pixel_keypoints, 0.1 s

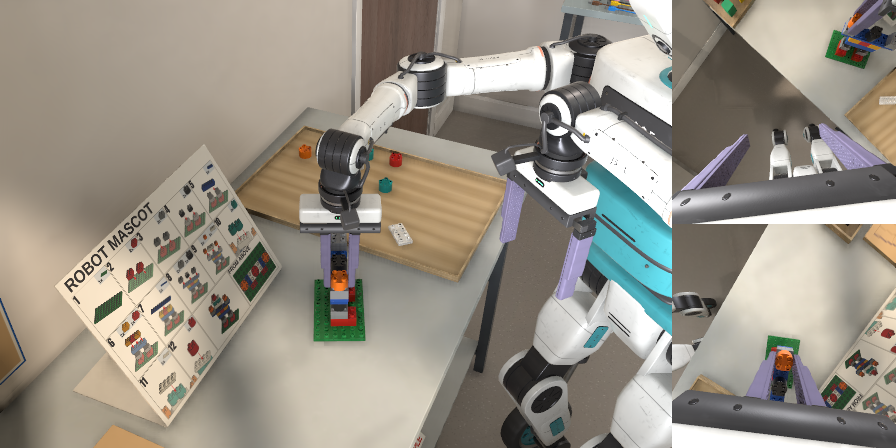R 6 93 1251, -1 78 63, -100 0 -1, 30. L 299 55 1085, 0 78 63, -42 -57 71, 128. Base. Camera 1001, 0 -78 -63

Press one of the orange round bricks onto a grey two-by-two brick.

R502499501520580501483580500 L711458500 B500500500
